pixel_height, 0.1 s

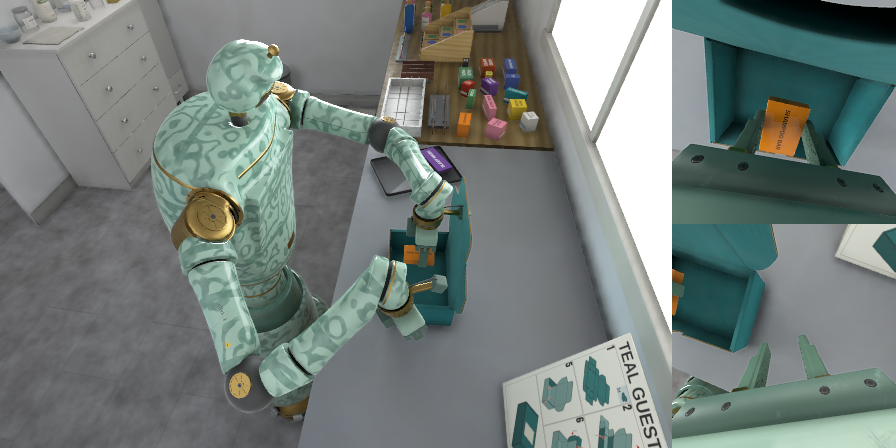R 103 776 451, 30 95 14, 39 1 -92, 39. L 161 816 676, -1 100 1, -14 1 -99, 49. Base. Camera 927, -5 72 70, 100 7 0

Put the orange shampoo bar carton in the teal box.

R411324151 L422266076499500500497 B500500500
